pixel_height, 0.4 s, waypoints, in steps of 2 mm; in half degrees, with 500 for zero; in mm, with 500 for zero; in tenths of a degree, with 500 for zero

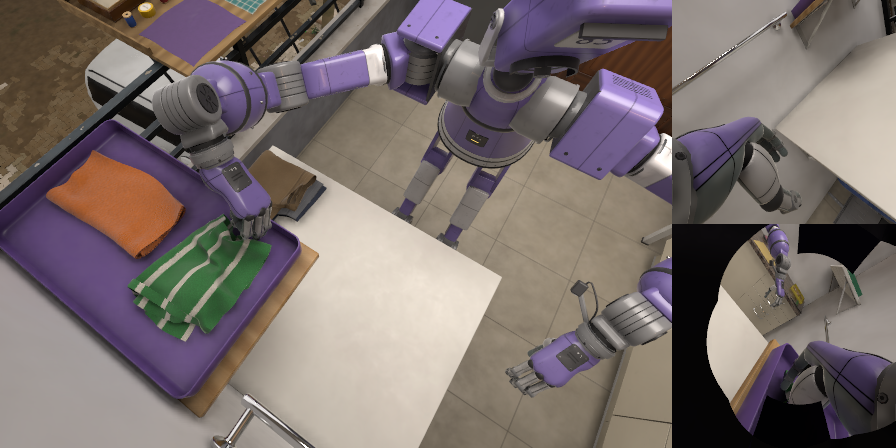R -163 562 240, -22 93 -30, 81 0 -59, 13, tips 15 27 125, 15 66 125, 6 44 74, -10 40 66. L 379 776 23, -11 99 -8, 80 14 58, 53, tips 15 -13 124, 21 -80 125, 4 -80 126, -13 -81 121. Base. Camera 1739, -1 92 40, 100 1 0

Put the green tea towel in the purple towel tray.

R247231582490500508501t499499500i500500500m500500499r500500499 L522363481t500500500m500500500r500501500
